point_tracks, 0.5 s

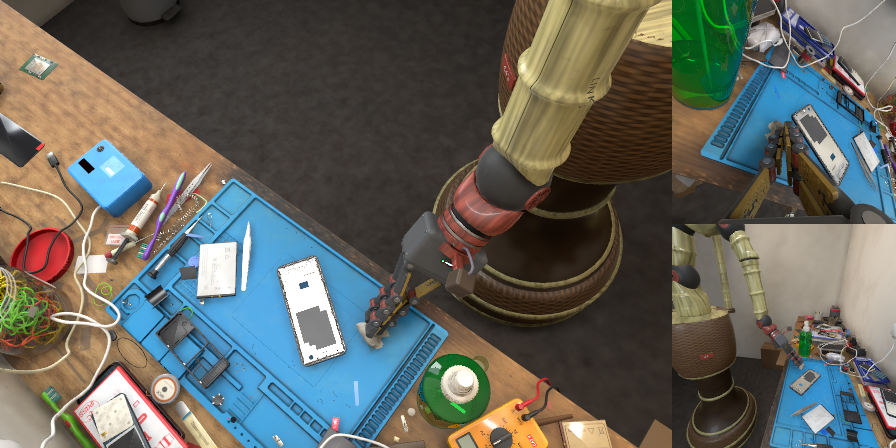R 61 139 689, -51 70 50, -86 -43 -27, 2. Camera 1475, -10 -43 -90
0: (428.6, 264.6, 0.629)
1: (383.9, 322.8, 0.692)
2: (371.2, 317.0, 0.686)

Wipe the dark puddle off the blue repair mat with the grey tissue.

0: (424.5, 270.3, 0.627)
1: (380.9, 328.5, 0.690)
2: (366.2, 321.9, 0.683)
